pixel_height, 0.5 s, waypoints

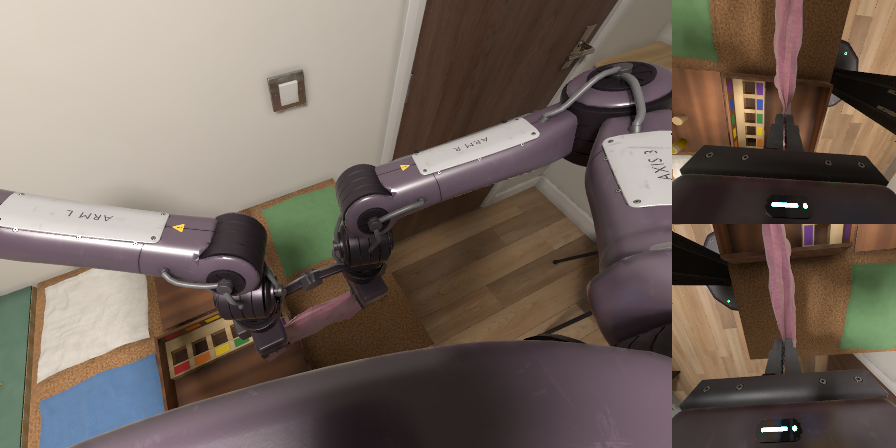R 42 593 218, 0 100 0, -44 0 90, 2. L -116 593 141, 0 100 0, 43 0 -90, 3. Base. Camera 799, 0 84 54, 100 0 0

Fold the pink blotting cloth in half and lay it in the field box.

R316311207500500500503 L227353206500500500499 B500500500
